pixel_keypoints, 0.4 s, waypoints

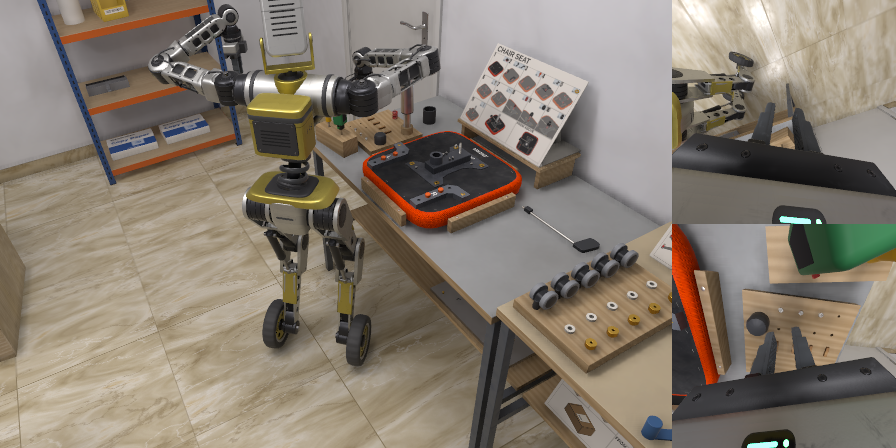R 112 -440 2109, 7 79 62, -74 -38 56, 23. L -361 -564 2029, 7 78 62, 13 -63 77, 26. Base. Camera 1127, -7 -78 -62

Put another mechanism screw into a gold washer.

R517304551522347550514343550 L397225500 B500500500
